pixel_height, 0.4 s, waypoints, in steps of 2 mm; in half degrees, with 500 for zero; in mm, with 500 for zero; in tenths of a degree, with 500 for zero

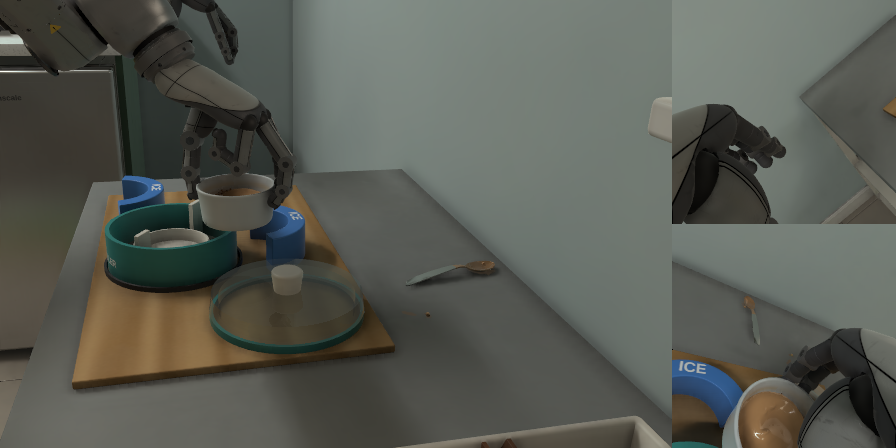R -107 241 725, 1 100 0, 98 -1 -22, 78, tips 11 4 134, 26 98 135, 7 98 135, -11 47 60. L -248 162 1234, 0 100 0, -99 0 -11, 104, tips 9 10 133, 25 -112 135, 6 -113 135, -11 -113 131. Base. Camera 1118, 1 36 93, 100 -2 0

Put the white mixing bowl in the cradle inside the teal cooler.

R166178438500493502486t500520499i499488500m500492499r500499500 L193055478500500500500 B500500500
